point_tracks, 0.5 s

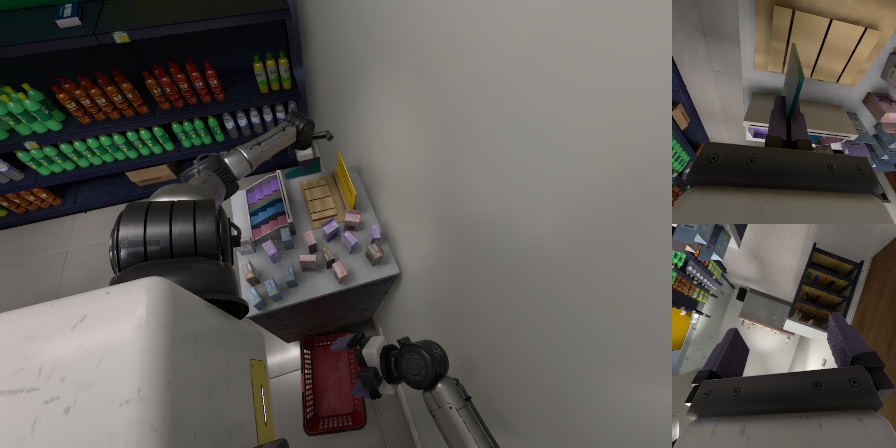R 29 310 576, -74 34 58, 41 91 -1, 94. L -113 -217 963, 0 49 87, 28 84 -47, 2. Base. Head 74 60. Camera 895, 0 -50 -87
0: (396.0, 362.8, 0.506)
1: (337.4, 340.8, 0.577)
2: (358.9, 388.7, 0.575)
10: (300.3, 138.2, 0.858)
11: (304.6, 165.8, 0.957)
12: (303.3, 161.4, 0.968)
base: (0.000, 0.000, 0.000)
head: (1.299, 1.052)

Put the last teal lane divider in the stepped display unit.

0: (395.9, 363.1, 0.507)
1: (337.4, 341.1, 0.577)
2: (358.9, 388.9, 0.576)
10: (261.6, 138.2, 0.816)
11: (269.6, 167.4, 0.914)
12: (268.6, 162.7, 0.925)
